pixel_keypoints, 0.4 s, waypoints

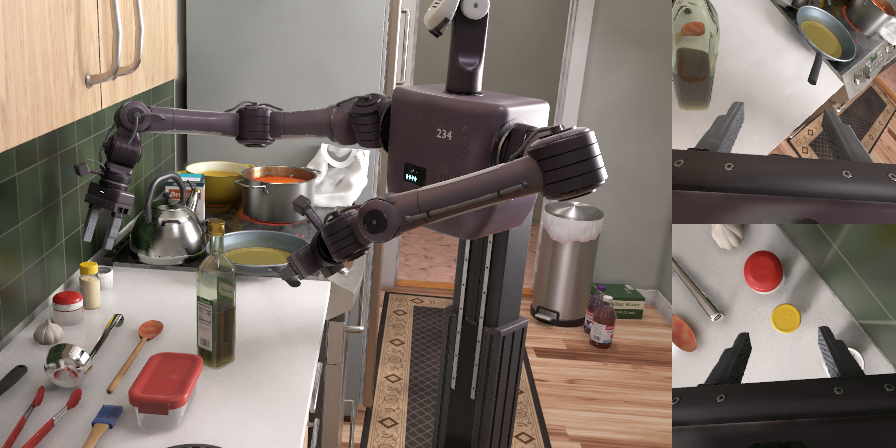R -531 36 1690, -28 96 0, -78 -22 59, 67. L -62 70 1414, -39 24 89, 75 -48 46, 78. Camera 718, 5 -95 -30

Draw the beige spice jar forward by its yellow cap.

R269482500 L490535500
